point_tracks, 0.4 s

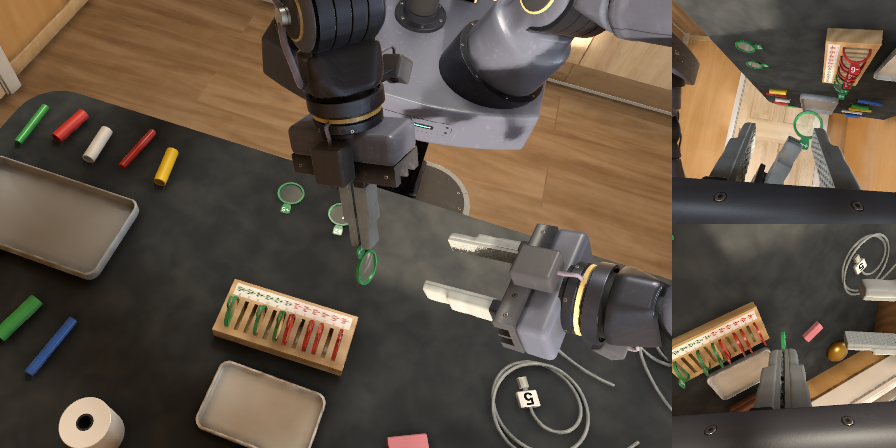R 29 10 576, 14 85 51, 84 17 -51, 1. L 115 44 570, -76 -16 63, -50 77 -41, 50. Camera 659, 7 -53 -84
0: (347.9, 122.0, 0.515)
1: (354.3, 231.0, 0.581)
2: (372.1, 234.7, 0.570)
10: (571.0, 295.4, 0.495)
11: (434.2, 294.7, 0.556)
12: (463.1, 239.4, 0.584)

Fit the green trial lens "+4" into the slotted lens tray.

0: (282.4, 141.6, 0.539)
1: (259.9, 245.4, 0.597)
2: (277.6, 250.5, 0.594)
10: (625.2, 290.1, 0.500)
11: (483.9, 289.9, 0.561)
12: (510.2, 235.4, 0.590)
